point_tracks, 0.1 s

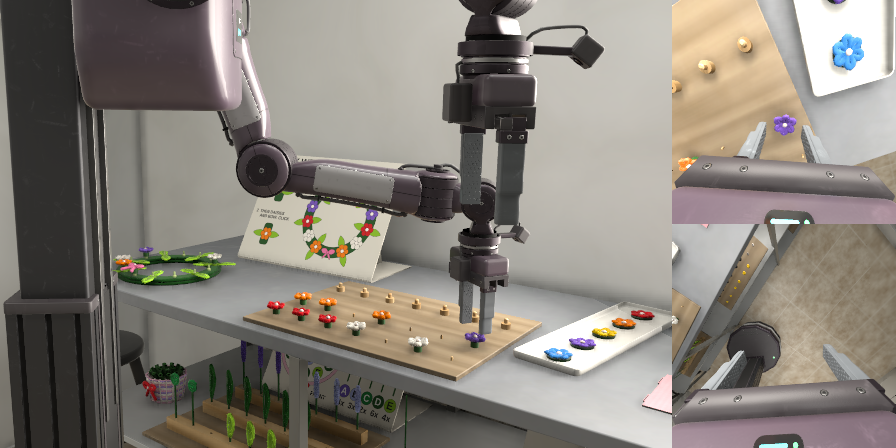R 148 -22 693, -1 98 19, 9 19 -98, 110. L 236 165 1198, -1 98 18, 37 17 -91, 50. Base. Camera 434, 1 -98 -18
0: (492.7, 75.3, 0.670)
1: (468.1, 190.8, 0.756)
2: (507.5, 211.5, 0.629)
10: (477.6, 251.3, 1.176)
11: (486.0, 326.6, 1.166)
12: (463.3, 314.3, 1.230)
base: (0.000, 0.000, 0.000)

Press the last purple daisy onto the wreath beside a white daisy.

0: (492.4, 75.2, 0.671)
1: (468.1, 190.8, 0.757)
2: (507.5, 211.3, 0.629)
10: (477.1, 260.8, 1.180)
11: (485.5, 336.0, 1.170)
12: (463.0, 323.2, 1.233)
